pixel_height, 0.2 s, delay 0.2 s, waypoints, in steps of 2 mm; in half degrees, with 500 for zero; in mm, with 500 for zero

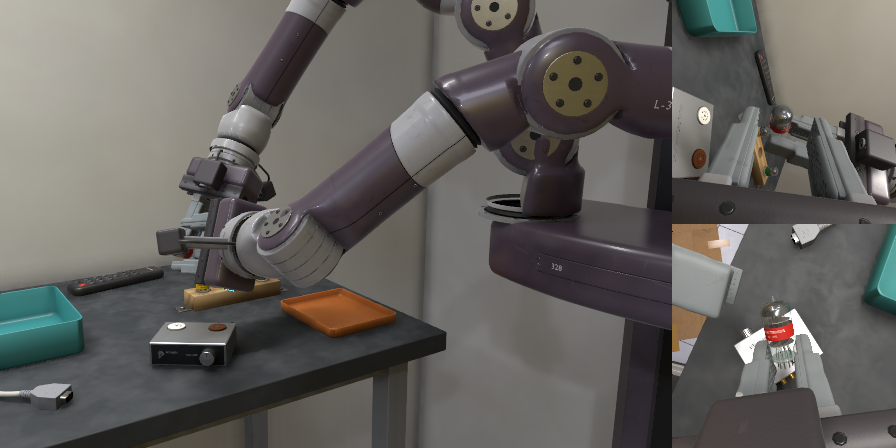R -185 216 825, -32 83 -46, -90 -12 41, 21. L -174 192 756, -63 20 75, 16 -91 38, 42. Camera 1160, 0 21 98, 100 -1 0

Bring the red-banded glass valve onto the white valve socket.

R194250473494498502494 L190245484500500500500
